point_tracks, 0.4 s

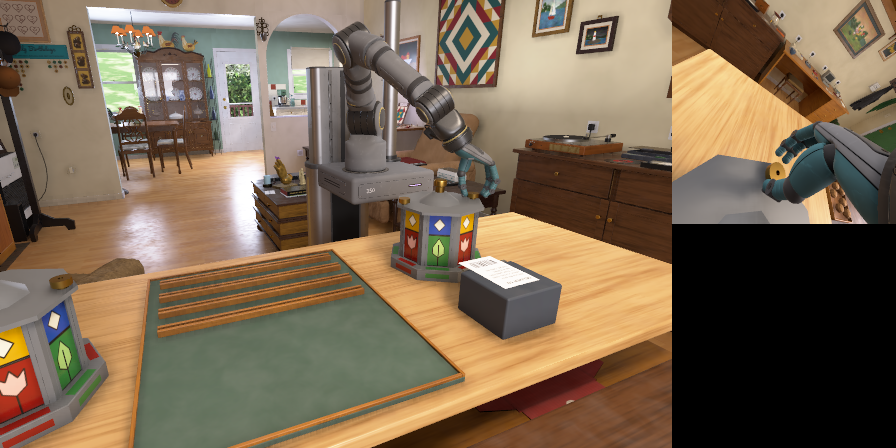R 312 -73 888, 1 95 31, 100 -1 -1, 31, tips 13 17 104, 20 61 105, 5 61 105. Base. Camera 381, -2 -95 -32
0: (479.5, 136.3, 0.851)
1: (462.5, 190.8, 0.889)
2: (485.4, 190.6, 0.888)
3: (0.013, 0.017, 0.104)
4: (0.020, 0.061, 0.105)
5: (0.005, 0.061, 0.105)
base: (0.000, 0.000, 0.000)

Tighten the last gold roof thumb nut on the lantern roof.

0: (478.1, 136.9, 0.851)
1: (468.8, 193.0, 0.874)
2: (476.2, 189.3, 0.905)
3: (0.012, 0.019, 0.104)
4: (0.020, 0.055, 0.105)
5: (0.005, 0.055, 0.105)
